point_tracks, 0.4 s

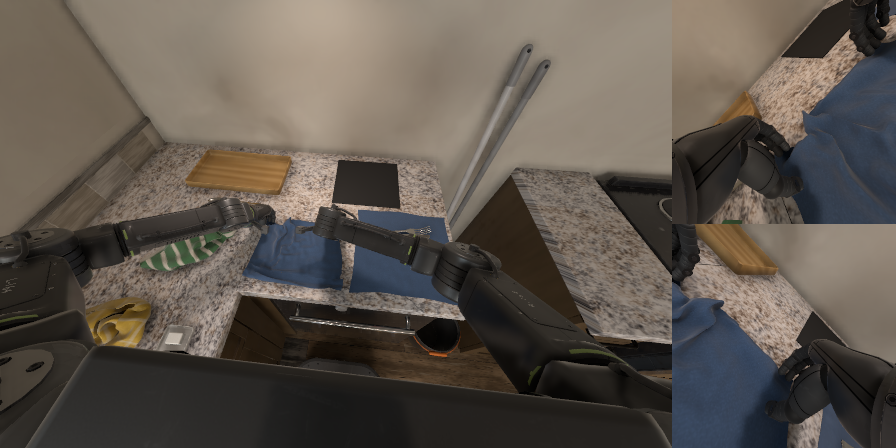R -24 18 732, 0 57 82, 5 -82 57, 36, tips 12 15 104, 18 64 105, 3 64 105, -11 64 102, -23 66 92. L -222 5 740, 0 57 82, -24 79 -56, 36, tips 12 -15 105, 18 -64 105, 3 -64 105, -11 -64 102, -23 -66 92. Base. Head 6 54. Camera 1541, 0 -58 -81
0: (326.6, 205.3, 0.633)
1: (327.0, 236.0, 0.716)
2: (328.2, 221.6, 0.748)
3: (0.012, 0.015, 0.104)
4: (0.018, 0.064, 0.105)
5: (0.003, 0.064, 0.105)
6: (-0.011, 0.064, 0.102)
7: (-0.023, 0.066, 0.092)
10: (257.6, 200.9, 0.642)
11: (264.3, 231.6, 0.725)
12: (271.2, 218.0, 0.756)
13: (0.012, -0.015, 0.105)
14: (0.018, -0.064, 0.105)
15: (0.003, -0.064, 0.105)
16: (-0.011, -0.064, 0.102)
17: (-0.023, -0.066, 0.092)
base: (0.000, 0.000, 0.000)
head: (0.100, 0.948)

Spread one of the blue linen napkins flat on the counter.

0: (326.3, 207.1, 0.638)
1: (326.8, 237.3, 0.721)
2: (327.9, 222.9, 0.753)
7: (-0.023, 0.066, 0.091)
10: (258.3, 202.3, 0.647)
11: (264.8, 232.6, 0.730)
12: (271.7, 219.1, 0.761)
16: (-0.010, -0.064, 0.102)
